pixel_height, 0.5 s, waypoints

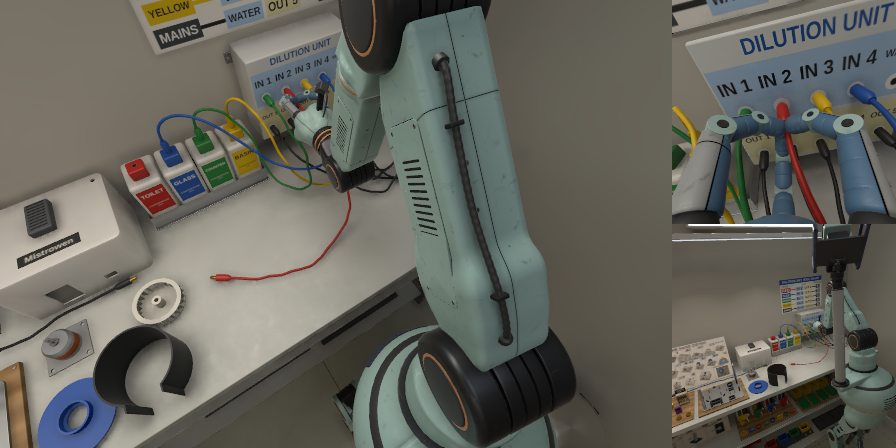R -95 477 632, -48 6 88, 68 66 33, 2, tips 0 -7 133, 9 5 134, -10 5 134. Base. Head -32 58. Camera 695, 0 85 53, 100 0 0

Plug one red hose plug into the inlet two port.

R290096218500500500498t500507496i491496494m509496494 B500500500
